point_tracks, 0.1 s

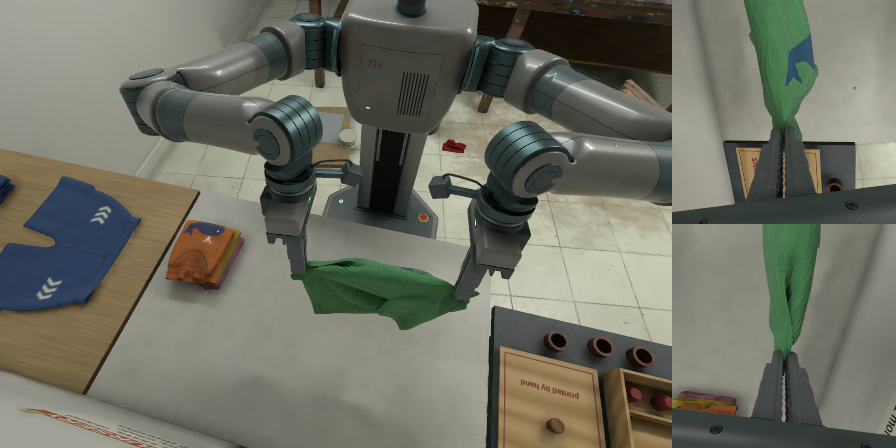R -65 70 615, -1 72 70, -14 69 -71, 5. L 213 110 589, -3 72 70, 20 -68 70, 4. Base. Camera 875, -2 -52 -85
0: (293.3, 212.5, 0.532)
1: (299.5, 257.8, 0.624)
2: (296.4, 268.7, 0.607)
10: (485.5, 239.9, 0.505)
11: (461.8, 283.0, 0.598)
12: (462.5, 294.6, 0.581)
base: (0.000, 0.000, 0.000)

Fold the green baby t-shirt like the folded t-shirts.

0: (290.7, 215.3, 0.527)
1: (296.6, 261.9, 0.617)
2: (294.0, 270.8, 0.603)
10: (485.6, 239.7, 0.499)
11: (462.0, 284.7, 0.589)
12: (463.2, 294.5, 0.575)
